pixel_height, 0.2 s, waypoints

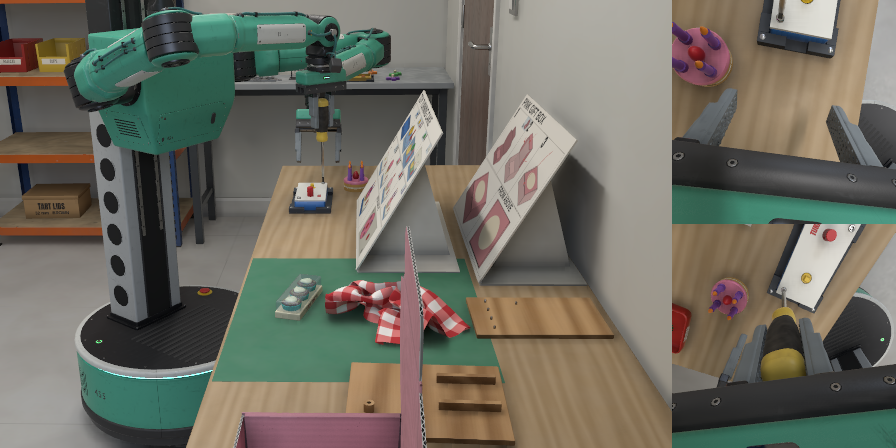R -37 401 1845, 1 100 -1, -84 0 -54, 29. L -50 514 1946, -2 87 -50, -100 0 3, 86. Base. Camera 582, 0 34 94, 100 1 0

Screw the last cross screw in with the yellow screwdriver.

R321118188500486501472 L317156069502500500500 B500500500
